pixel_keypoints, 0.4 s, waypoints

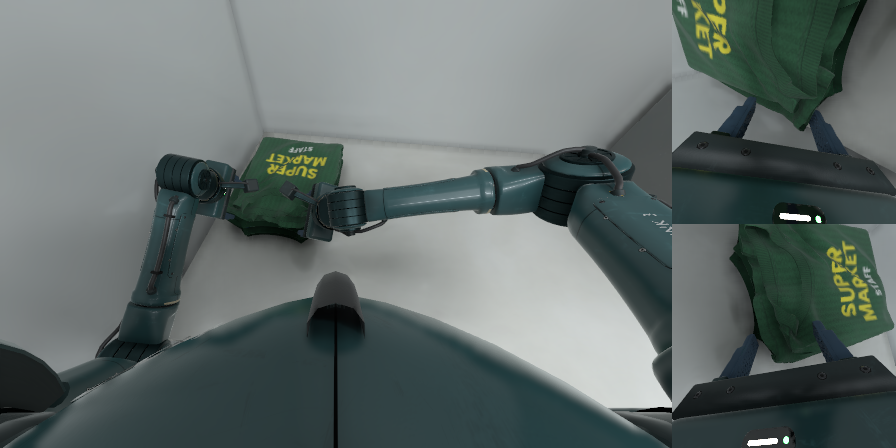R -69 -22 591, -42 1 91, 18 -98 10, 77. L -253 -61 614, -3 8 100, -20 98 -9, 75. Base. Head 0 52. Camera 1351, 0 -62 -79

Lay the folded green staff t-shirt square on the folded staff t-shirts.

R490471504464521488473448510 L376436502391494490404426510 B500500500 E500500
